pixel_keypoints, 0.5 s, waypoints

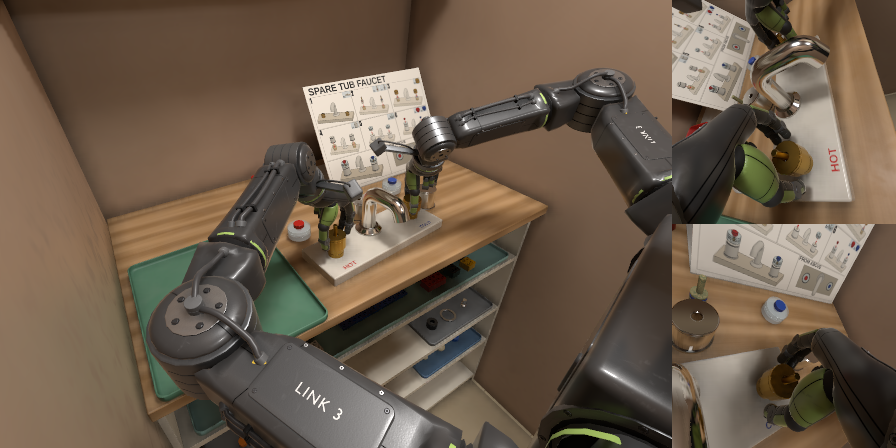R 181 -54 841, 2 82 57, 13 -57 81, 54, tips 14 12 124, 24 80 125, 6 81 125, -10 41 58, -22 40 53. L -2 24 724, 1 83 56, -52 48 -71, 54, tips 15 -12 125, 24 -81 126, 7 -81 125, -10 -42 58, -22 -40 53. Base. Camera 505, -1 -82 -57

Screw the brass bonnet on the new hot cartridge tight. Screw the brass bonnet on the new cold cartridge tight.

R580395502588475507562456496t500500500i500501500m500501500r500499507l501499505 L497439501505533493492501508t500500500i500499500m500499500r500502507l501502505 B500500500
